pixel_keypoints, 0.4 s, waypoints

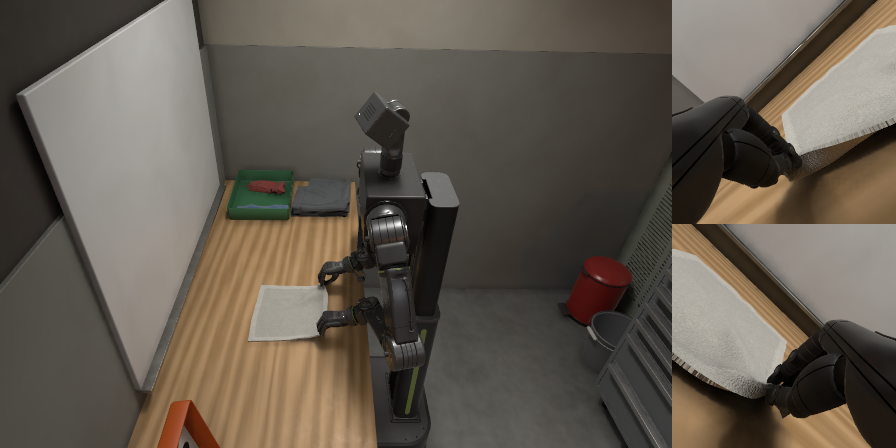R -51 231 1738, -46 73 50, -89 -33 -32, 0, tips 13 30 105, 18 43 106, 4 41 106, -11 38 103, -23 40 92. L -47 363 1558, -46 71 54, 89 38 25, 0, tips 11 -42 102, 18 -37 104, 2 -42 106, -11 -38 102, -23 -40 92. Base. Camera 1254, 2 -81 -59

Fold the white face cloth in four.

R500555500t506540475i497476487m501487493r500501500l500500500 L501623500488656500483653500t507471479i497520488m502513493l500499500 B500500500
